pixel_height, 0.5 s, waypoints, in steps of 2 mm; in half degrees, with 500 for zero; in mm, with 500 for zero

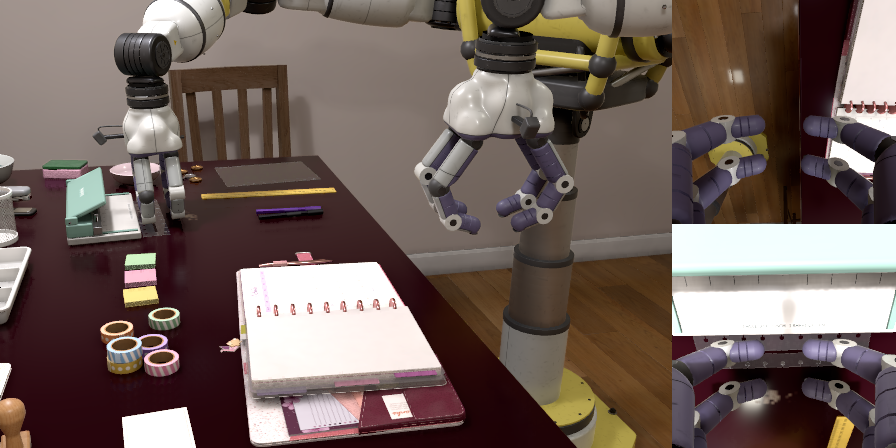R -365 518 1490, 3 100 1, -31 0 95, 48, tips 29 -37 211, 29 36 210, -29 37 211, -29 -37 211. L 234 378 1062, -1 100 5, -99 0 -17, 48, tips 29 36 211, 29 -37 210, -29 -37 210, -29 37 210. Camera 1267, 0 34 94, 100 -1 0

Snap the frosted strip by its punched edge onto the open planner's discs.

R176215373500500500503t500499501i500503502m500500500r500500500 L487224445500500500501t500500500i500500500m500500500r500500500
